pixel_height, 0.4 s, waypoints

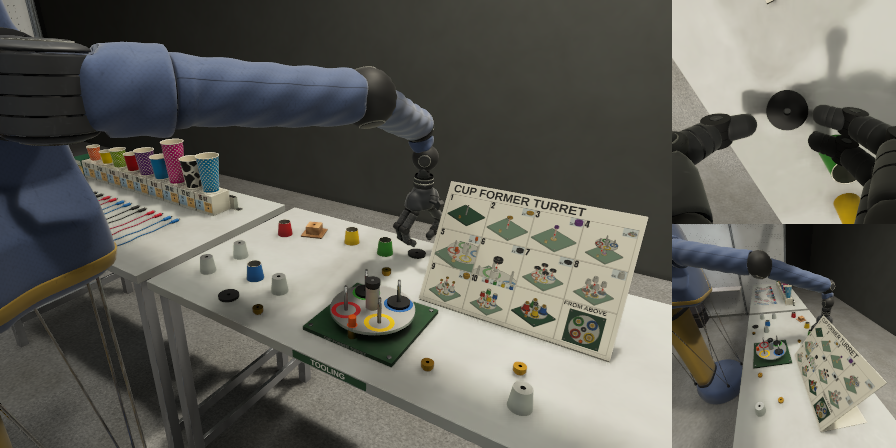R 250 657 1354, -1 100 0, -87 -1 -49, 53, tips 0 -39 163, 15 37 164, -15 37 164. Base. Camera 710, -1 40 91, 100 2 0

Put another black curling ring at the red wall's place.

R416251008500500499501t500500500i500500500m500499500 B500500500
